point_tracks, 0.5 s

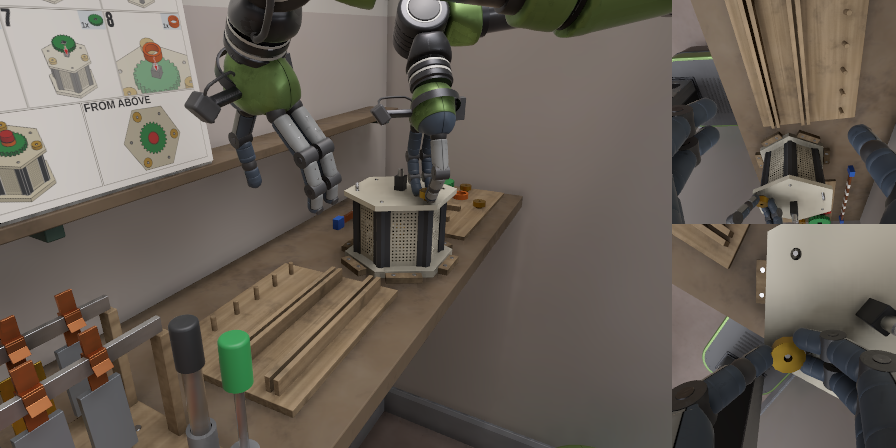R 137 -52 700, 3 91 40, -15 -39 91, 15, tips 0 -15 144, 12 15 145, -12 18 146. L -57 -44 523, 17 85 50, -72 -23 65, 99, tips 0 59 146, 12 -58 147, -12 -57 147. Base. Camera 351, -3 -93 -36
0: (431.4, 106.4, 0.651)
1: (430.8, 192.1, 0.684)
2: (423.1, 184.4, 0.715)
3: (0.000, -0.015, 0.144)
4: (0.012, 0.015, 0.145)
5: (-0.012, 0.018, 0.146)
10: (256.6, 75.2, 0.463)
11: (251.6, 174.8, 0.561)
12: (321.8, 194.1, 0.484)
13: (0.000, 0.059, 0.146)
14: (0.012, -0.058, 0.147)
15: (-0.012, -0.057, 0.147)
base: (0.000, 0.000, 0.000)

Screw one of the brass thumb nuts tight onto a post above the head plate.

0: (427.0, 105.7, 0.657)
1: (419.9, 188.9, 0.698)
2: (430.6, 186.2, 0.707)
3: (0.000, 0.011, 0.130)
4: (0.012, -0.004, 0.136)
5: (-0.012, -0.008, 0.134)
10: (256.4, 75.2, 0.463)
11: (251.3, 174.8, 0.562)
12: (321.8, 194.2, 0.484)
15: (-0.012, -0.058, 0.147)
